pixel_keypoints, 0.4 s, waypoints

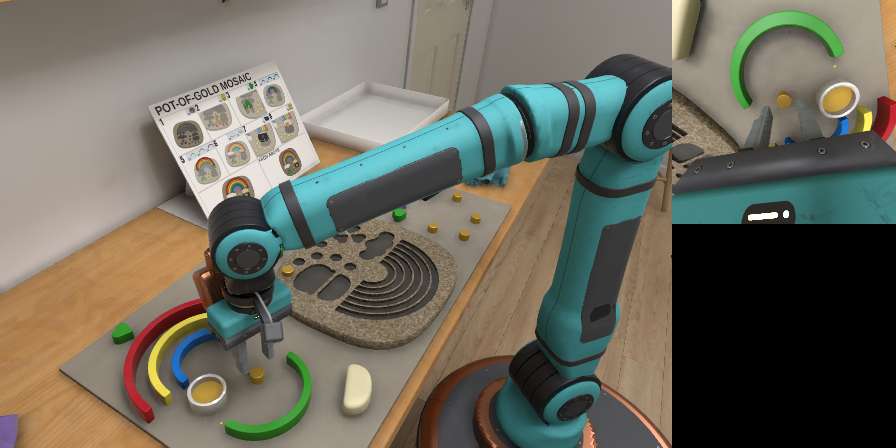R -122 201 736, -3 82 56, -75 36 -56, 35. Camera 645, 2 -82 -57

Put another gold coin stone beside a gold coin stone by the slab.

R415633525435703522405731523
